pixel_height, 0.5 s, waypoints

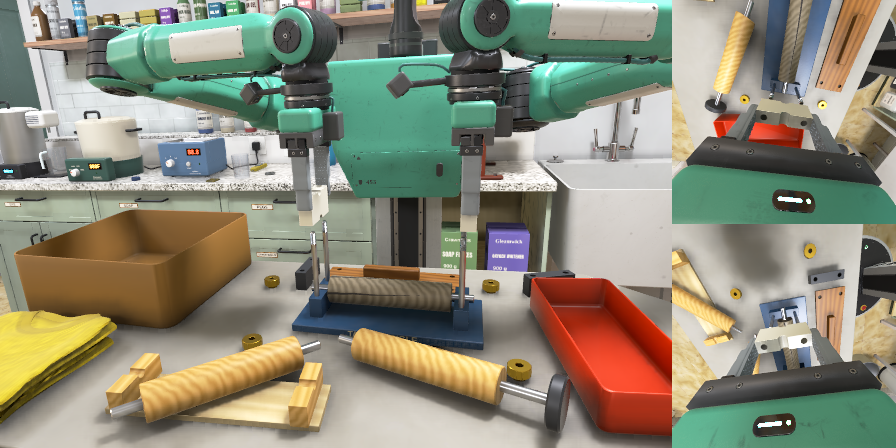R -39 144 638, 0 100 1, 27 -1 96, 75. L 166 144 576, 0 100 1, 28 -1 96, 75. Base. Camera 334, -1 29 96, 100 5 0

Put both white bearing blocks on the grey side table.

R272243113500500500488 L526263114500500500489 B500500500
